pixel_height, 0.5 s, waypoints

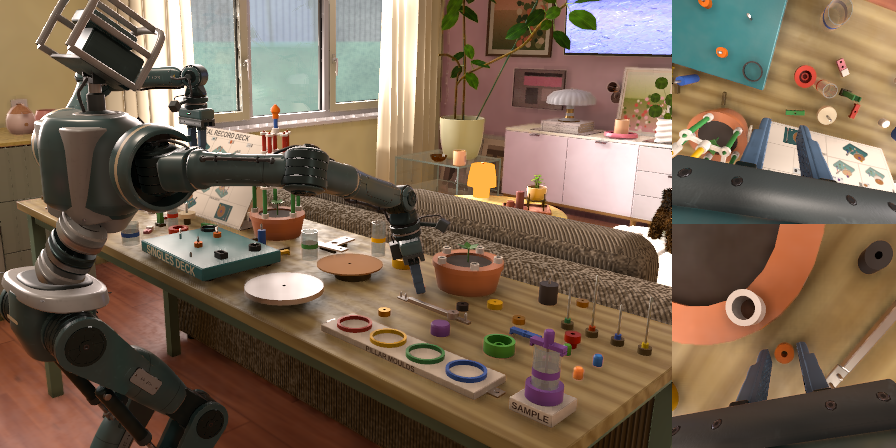R 193 548 1481, 25 97 0, 0 0 -100, 32. L -393 311 1935, -1 100 0, -72 -1 70, 32. Base. Camera 562, 0 26 96, 100 0 0

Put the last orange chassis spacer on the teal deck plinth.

R416279027500497500479 L197150251 B500500500
